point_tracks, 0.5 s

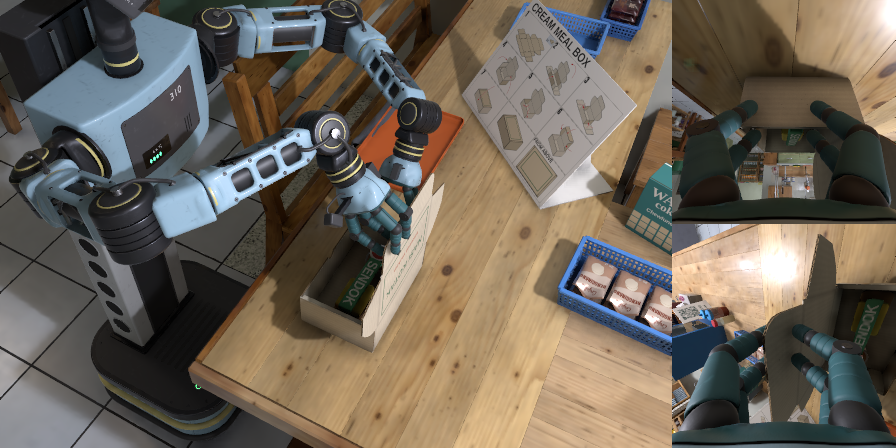R 91 26 1114, 51 74 43, -71 9 69, 15, tips 19 -15 131, 19 16 131, -19 16 131, -19 -16 131. L 103 -12 1401, -28 92 28, 88 36 -30, 54, tips 19 35 131, 19 -35 131, -19 -35 130, -19 34 130. Base. Camera 1139, 1 -65 -76
0: (353.9, 182.9, 1.062)
1: (398.8, 238.3, 1.102)
2: (382.3, 239.9, 1.126)
3: (0.019, -0.015, 0.131)
4: (0.019, 0.016, 0.131)
5: (-0.019, 0.016, 0.131)
6: (-0.019, -0.016, 0.131)
10: (402.9, 162.7, 1.367)
11: (401.1, 223.9, 1.389)
12: (368.8, 210.9, 1.412)
13: (0.019, 0.035, 0.131)
14: (0.019, -0.035, 0.131)
15: (-0.019, -0.035, 0.130)
16: (-0.019, 0.034, 0.130)
base: (0.000, 0.000, 0.000)

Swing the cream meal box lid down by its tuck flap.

0: (342.6, 182.8, 1.076)
1: (390.1, 236.2, 1.109)
2: (380.2, 238.3, 1.126)
3: (0.018, -0.010, 0.131)
4: (0.019, 0.008, 0.131)
5: (-0.019, 0.010, 0.131)
6: (-0.019, -0.008, 0.131)
10: (402.3, 165.5, 1.371)
11: (400.7, 226.3, 1.396)
12: (368.5, 213.2, 1.418)
13: (0.019, 0.036, 0.131)
14: (0.019, -0.036, 0.131)
15: (-0.019, -0.036, 0.132)
16: (-0.019, 0.036, 0.131)
